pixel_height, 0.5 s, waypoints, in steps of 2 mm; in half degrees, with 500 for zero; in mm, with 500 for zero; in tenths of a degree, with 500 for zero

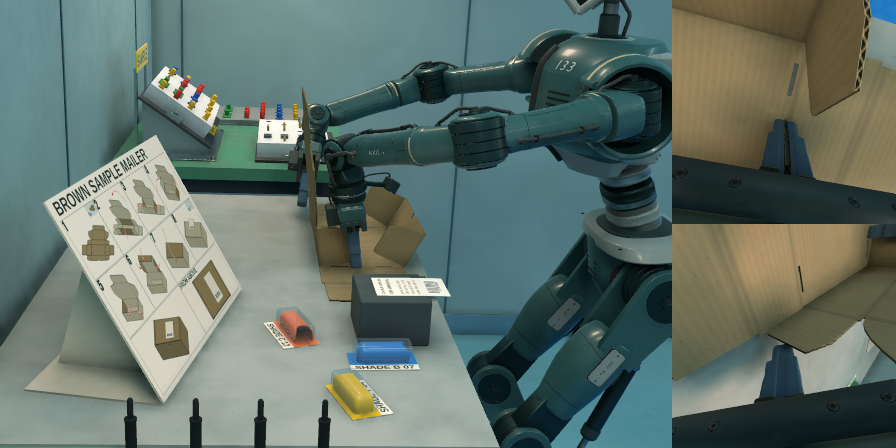R -50 561 1961, -10 72 -68, 6 -68 -73, 0. L 61 582 1643, 14 99 2, 8 1 -100, 3. Base. Camera 1398, 1 30 95, 100 -4 0

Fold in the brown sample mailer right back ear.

R324203419498515515500 L355268400500500498502 B500500500
